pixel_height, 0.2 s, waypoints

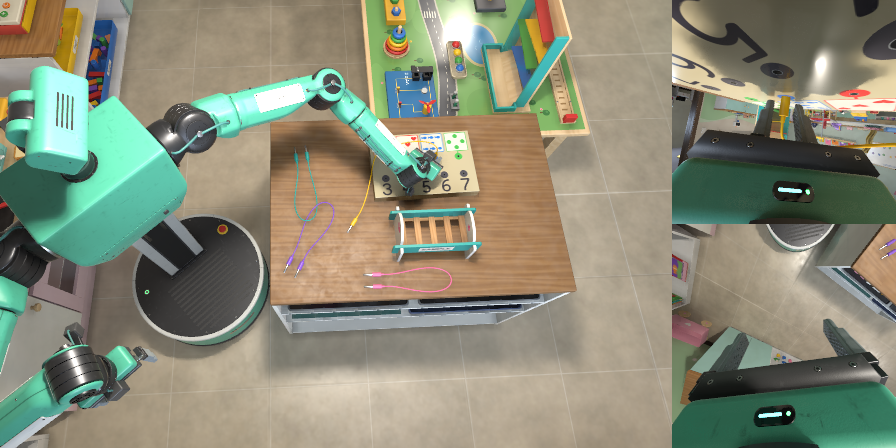R -415 1005 35, 0 100 0, 72 0 69, 110. L 355 1427 778, 51 60 61, -76 -1 64, 28. Base. Camera 1491, 1 94 35, 100 -1 0

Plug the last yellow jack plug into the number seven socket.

R126377486500500500500 L430155104489499509508 B500500500
